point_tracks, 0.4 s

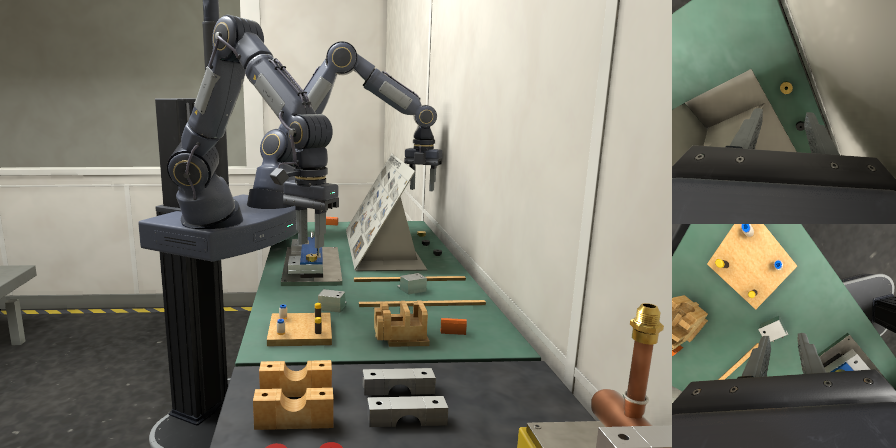R -52 33 1099, 0 97 24, -80 -15 58, 34. L 278 -121 1699, 0 97 24, 89 11 -45, 53. Base. Camera 449, 0 -97 -24
0: (309.7, 182.1, 1.071)
1: (320.2, 241.1, 1.084)
2: (300.3, 236.9, 1.115)
10: (422.7, 148.3, 1.671)
11: (432.0, 186.6, 1.683)
12: (410.3, 184.7, 1.716)
base: (0.000, 0.000, 0.000)

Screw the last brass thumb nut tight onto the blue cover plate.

0: (309.4, 180.8, 1.059)
1: (320.7, 240.2, 1.073)
2: (299.6, 236.4, 1.102)
10: (421.3, 172.8, 1.690)
11: (430.9, 210.4, 1.701)
12: (409.2, 208.3, 1.735)
